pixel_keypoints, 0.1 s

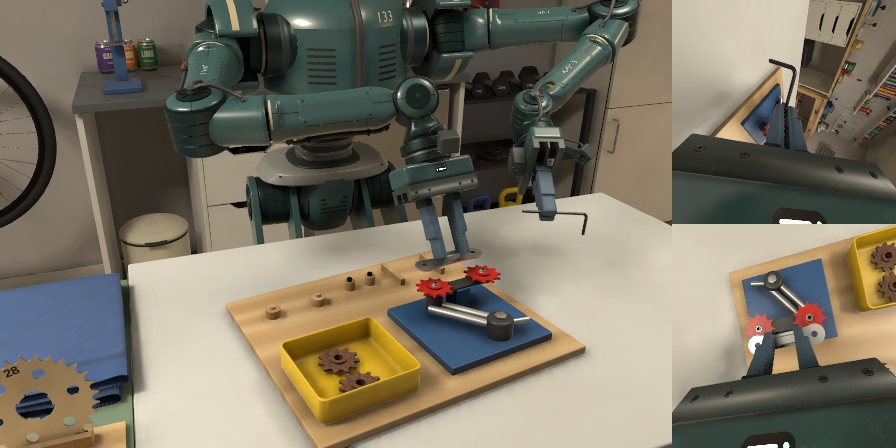R 158 33 821, 23 97 -5, -89 19 -41, 27. L 312 -21 882, -8 80 -59, -5 -59 -80, 3. Base. Camera 1271, -1 -91 -41

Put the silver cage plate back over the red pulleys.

R593411497624532495604541500 L699389500710472502707484498 B500500500
